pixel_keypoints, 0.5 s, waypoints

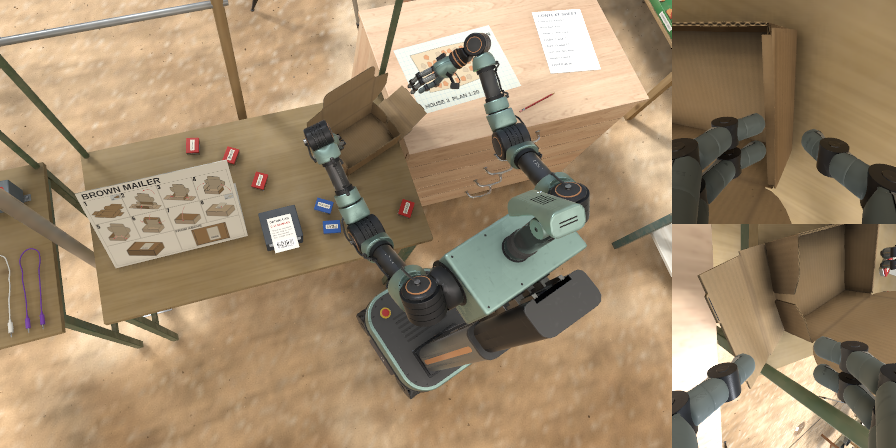R 275 -453 1710, -69 42 59, -62 8 -78, 44, tips 0 -31 146, 12 30 147, -12 30 147. L -20 -237 1676, 12 6 99, -80 59 6, 27, tips 0 22 145, 12 -22 146, -12 -21 147. Base. Camera 1601, 6 -32 -95

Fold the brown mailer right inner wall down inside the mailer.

R614272554592302555585306552t500499500i500501500m500501500 L487383512487402510496392512t500500500i500501500 B500500500
